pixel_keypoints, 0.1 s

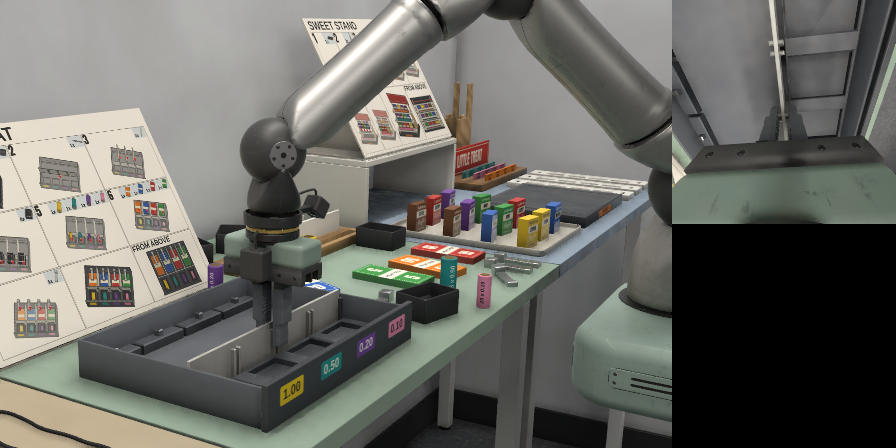R -77 133 1116, -2 97 22, 86 13 -49, 14. Base. Camera 415, 2 -97 -22

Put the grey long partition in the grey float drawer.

R436520500419657504452669497
